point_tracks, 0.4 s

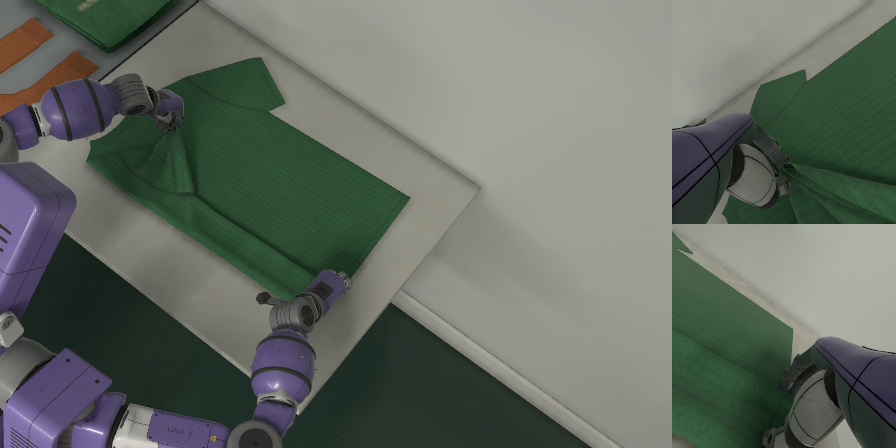R -24 155 1856, 4 31 95, 61 -76 22, 46, tips 15 16 125, 21 77 125, 4 77 125, -13 78 122. L -384 -216 1962, -16 56 82, -54 64 -54, 0, tips 14 -49 120, 22 -58 126, 5 -52 123, -12 -52 122. Base. Camera 2507, 11 -49 -86
0: (320.6, 280.9, 1.742)
1: (314.5, 306.3, 1.849)
2: (333.1, 282.4, 1.864)
3: (0.015, 0.016, 0.125)
4: (0.021, 0.077, 0.125)
5: (0.004, 0.077, 0.125)
6: (-0.013, 0.078, 0.122)
10: (168.0, 93.6, 1.864)
11: (165.2, 131.6, 1.956)
12: (170.8, 126.6, 1.967)
13: (0.014, -0.049, 0.120)
14: (0.022, -0.058, 0.126)
15: (0.005, -0.052, 0.123)
16: (-0.012, -0.052, 0.122)
base: (0.000, 0.000, 0.000)

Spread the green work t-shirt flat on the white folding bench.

0: (320.5, 281.1, 1.743)
1: (314.4, 306.5, 1.850)
2: (333.2, 282.4, 1.865)
3: (0.015, 0.015, 0.125)
10: (173.8, 100.0, 1.911)
11: (170.1, 137.2, 2.002)
12: (175.5, 132.3, 2.013)
13: (0.018, -0.067, 0.111)
14: (0.020, -0.040, 0.118)
15: (0.005, -0.048, 0.121)
